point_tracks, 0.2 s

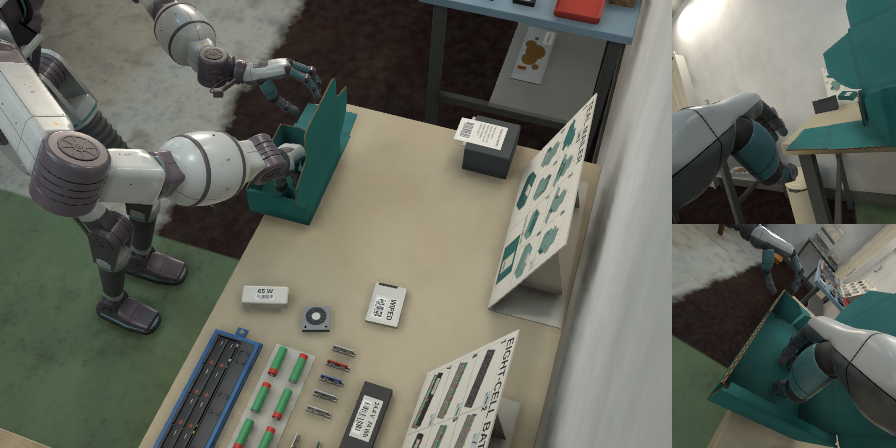R -98 -86 1976, 17 63 75, 35 -75 56, 28, tips 23 34 154, 30 82 154, 6 81 155. L -84 -325 2176, 70 61 37, -71 56 43, 55, tips 22 -20 153, 30 -96 155, 6 -96 154. Base. Camera 2352, -3 -61 -79
0: (282.9, 151.7, 1.885)
1: (290.2, 194.4, 1.962)
2: (297.6, 179.8, 1.989)
3: (0.023, 0.034, 0.154)
4: (0.030, 0.082, 0.154)
5: (0.006, 0.081, 0.155)
10: (269.7, 68.1, 2.131)
11: (293.2, 107.9, 2.192)
12: (313.2, 90.1, 2.160)
13: (0.022, -0.020, 0.153)
14: (0.030, -0.096, 0.155)
15: (0.006, -0.096, 0.154)
base: (0.000, 0.000, 0.000)

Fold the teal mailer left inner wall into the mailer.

0: (283.3, 157.1, 1.899)
1: (289.1, 201.8, 1.972)
2: (298.9, 182.5, 2.007)
3: (0.022, 0.028, 0.155)
4: (0.032, 0.101, 0.157)
10: (270.4, 68.6, 2.132)
11: (293.8, 108.4, 2.194)
12: (313.8, 90.7, 2.161)
